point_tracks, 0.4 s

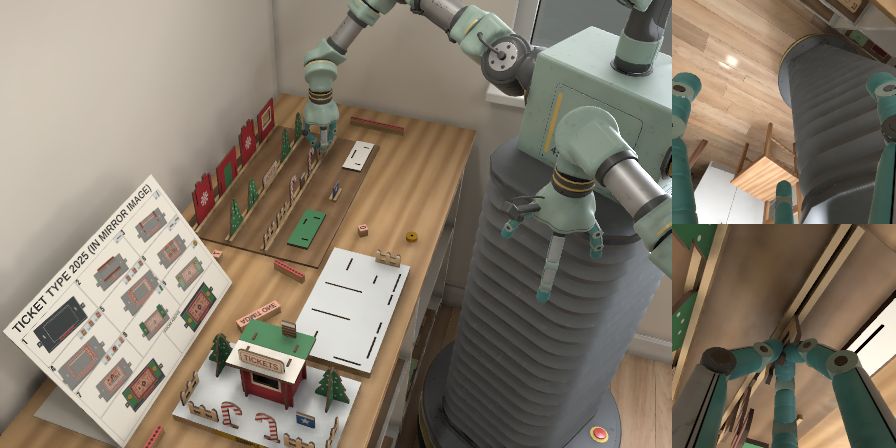R -39 -205 1725, 0 74 67, 94 22 -24, 0, tips 0 -9 146, 5 4 145, -5 4 145. L 343 55 1039, 0 74 67, -65 -51 56, 142, tips 0 82 147, 71 -41 147, -71 -41 147. Base. Camera 1053, 0 -74 -67
0: (319.8, 107.6, 1.644)
1: (316.8, 145.6, 1.727)
2: (323.9, 147.0, 1.722)
3: (0.000, -0.009, 0.146)
4: (0.005, 0.004, 0.145)
5: (-0.005, 0.004, 0.145)
10: (565.7, 200.1, 0.959)
11: (507.5, 231.1, 1.085)
12: (591.7, 285.4, 0.994)
13: (0.000, 0.082, 0.147)
14: (0.071, -0.041, 0.147)
15: (-0.071, -0.041, 0.147)
base: (0.000, 0.000, 0.000)

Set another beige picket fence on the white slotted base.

0: (316.5, 82.1, 1.569)
1: (305.5, 121.4, 1.657)
2: (329.1, 126.1, 1.642)
3: (0.000, 0.023, 0.121)
4: (-0.028, -0.017, 0.108)
5: (0.031, -0.018, 0.107)
10: (566.1, 200.2, 0.959)
11: (507.7, 231.1, 1.085)
12: (592.0, 285.5, 0.994)
